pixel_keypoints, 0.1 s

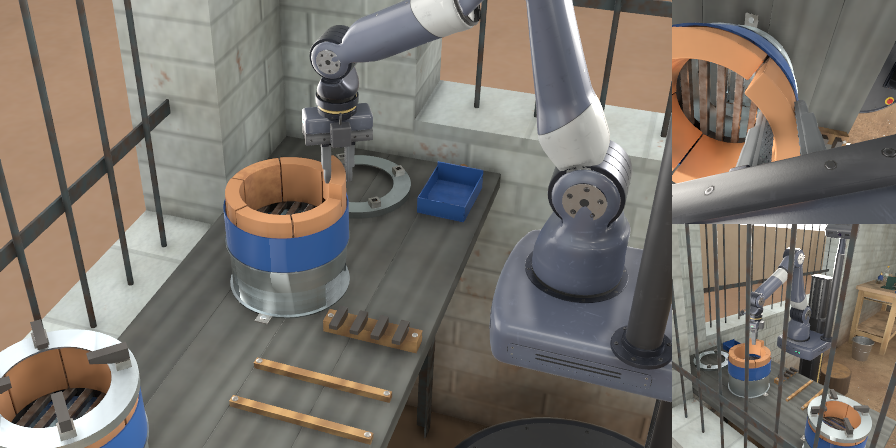R 3 -85 1615, 1 82 57, 99 -9 12, 24. Base. Camera 1073, -2 -82 -57

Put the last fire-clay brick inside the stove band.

R500345506495438507507436505 B500500500
